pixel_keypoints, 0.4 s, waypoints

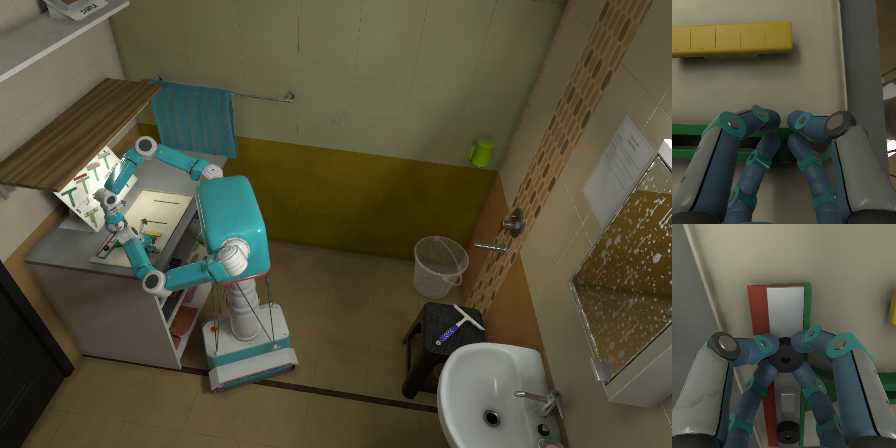R -1056 33 2070, -8 72 69, 53 61 -59, 20, tips 0 -14 122, 17 0 123, 0 19 123, -16 0 122. L -879 96 2016, 2 21 98, 82 -56 10, 12, tips 0 13 123, 13 0 123, 0 -13 123, -13 0 123. Base. Camera 1541, 7 -73 -68

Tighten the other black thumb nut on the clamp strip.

R277481500286507498283512501t500519488i470502480m500469479r526502483 L303523501319526502311533501t500500500i500500500m500496501r492500503 B500500500
